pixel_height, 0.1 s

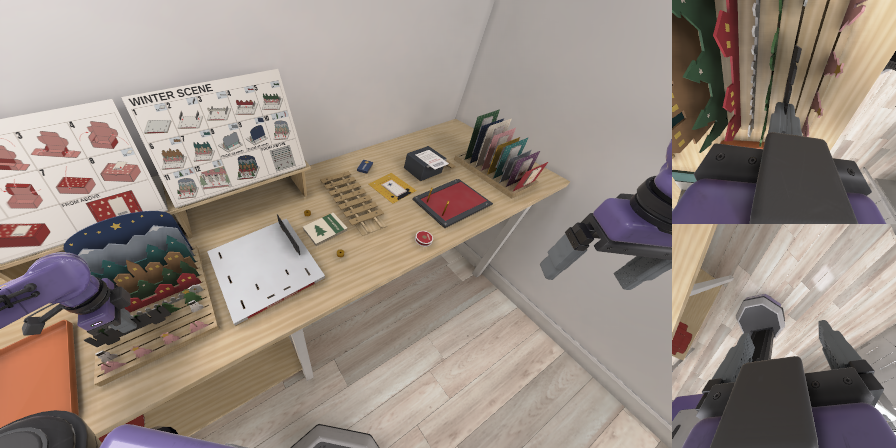R 372 341 215, 0 100 0, 99 0 -16, 94. L -481 616 249, -1 100 0, 49 1 -87, 2. Base. Camera 701, 0 74 67, 100 0 0

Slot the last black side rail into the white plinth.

R588272360 L121308135500486500498 B500500500
